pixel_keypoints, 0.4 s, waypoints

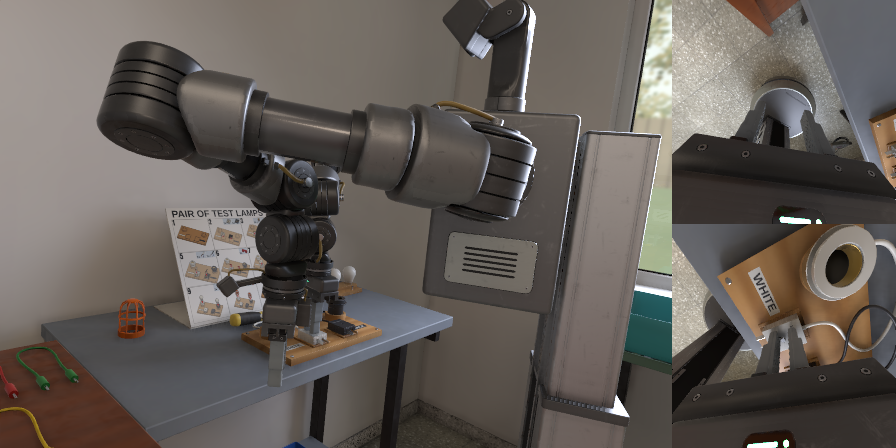R -54 227 1008, -9 99 13, -59 -16 79, 13. L -92 227 710, -9 99 12, -3 -13 99, 50. Base. Camera 403, 9 -99 -12

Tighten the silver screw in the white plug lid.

R481572499483652511468650485 L446604501442700500438730500 B500500500
